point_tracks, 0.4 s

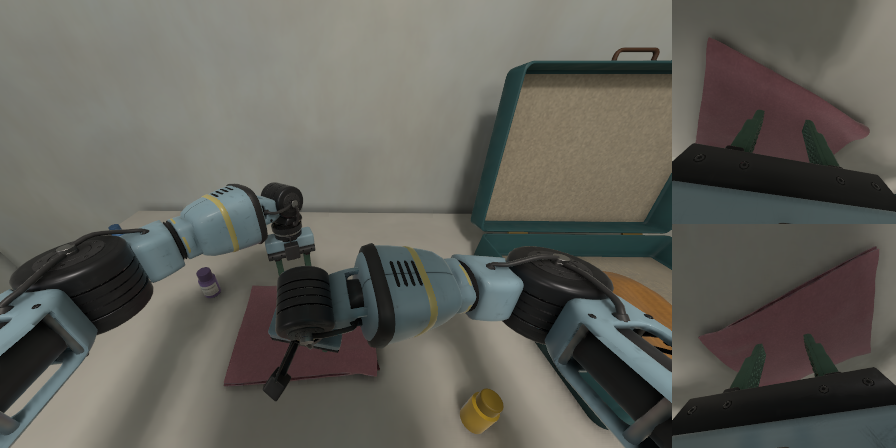R -52 231 438, -6 64 77, -98 -16 6, 54. L -104 133 584, 7 89 44, 95 -20 25, 54. Base. Head 0 34. Camera 521, 0 -83 -57
0: (306.3, 322.6, 0.346)
1: (327.1, 344.6, 0.436)
2: (290.1, 337.3, 0.441)
10: (287.6, 233.7, 0.531)
11: (309.0, 270.4, 0.593)
12: (280.7, 277.7, 0.574)
base: (0.000, 0.000, 0.000)
head: (0.000, 0.600)

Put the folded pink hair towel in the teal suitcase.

0: (294.3, 329.5, 0.364)
1: (321.3, 345.9, 0.457)
2: (282.4, 345.6, 0.456)
10: (301.0, 238.0, 0.567)
11: (318.4, 276.3, 0.617)
12: (289.5, 278.7, 0.608)
